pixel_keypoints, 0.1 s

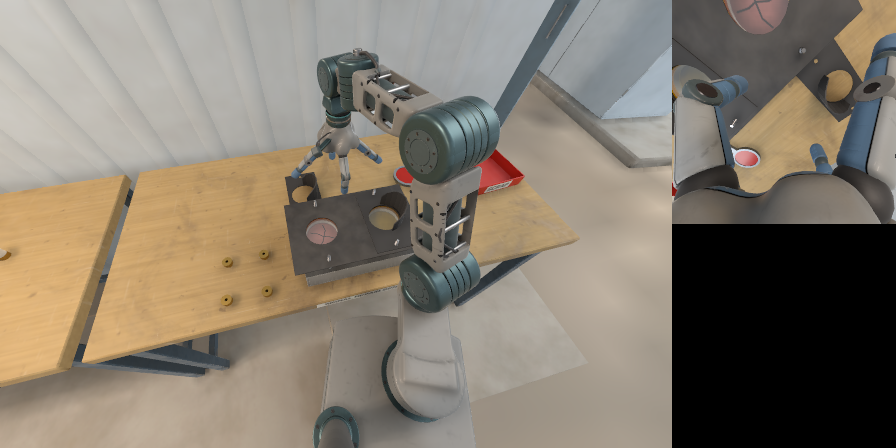R 6 -156 706, 0 56 83, -24 -80 55, 125, tips 0 -72 157, 124 0 138, 0 72 157, -124 0 138. Base. Head 7 55. Camera 687, 0 -57 -82

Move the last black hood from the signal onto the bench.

R520379471524459472510407476t500500500i500500501m500501500r500500500 B500500500 E500500
